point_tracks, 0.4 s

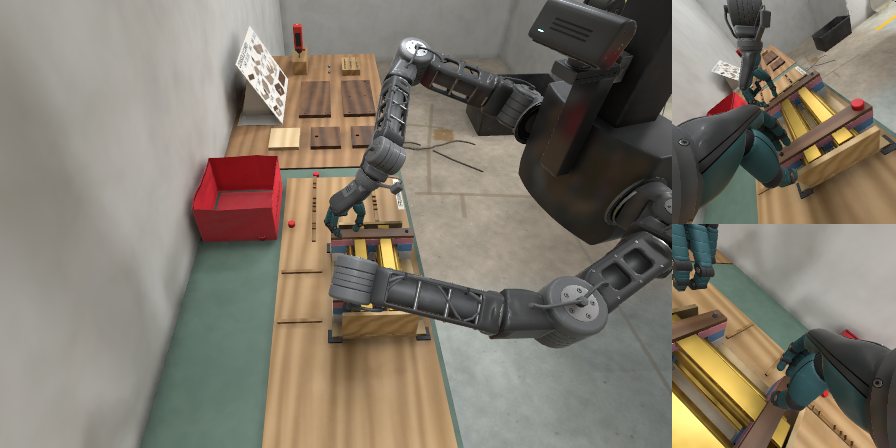R 29 14 1058, 4 73 68, -96 21 -16, 32, tips 15 23 124, 24 70 125, 6 70 125, -10 40 66. L 43 154 879, 2 71 71, 4 71 -71, 36, tips 15 -21 124, 24 -72 125, 6 -73 126, -10 -41 66. Base. Camera 1698, -1 -71 -70
0: (344.9, 192.3, 0.977)
1: (355.5, 226.3, 1.062)
2: (336.5, 230.5, 1.054)
3: (0.015, 0.023, 0.124)
4: (0.024, 0.070, 0.125)
5: (0.006, 0.070, 0.125)
6: (-0.010, 0.040, 0.066)
10: (355.8, 258.6, 0.794)
11: (355.6, 305.2, 0.859)
12: (353.7, 283.6, 0.899)
13: (0.015, -0.021, 0.124)
14: (0.024, -0.072, 0.125)
15: (0.006, -0.073, 0.126)
16: (-0.010, -0.041, 0.066)
base: (0.000, 0.000, 0.000)

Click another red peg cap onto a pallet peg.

0: (328.2, 185.3, 1.015)
1: (340.0, 220.4, 1.096)
2: (320.7, 220.4, 1.099)
4: (0.024, 0.071, 0.126)
10: (355.8, 258.5, 0.794)
11: (355.6, 305.1, 0.859)
12: (353.7, 283.6, 0.899)
14: (0.024, -0.073, 0.125)
16: (-0.010, -0.041, 0.065)
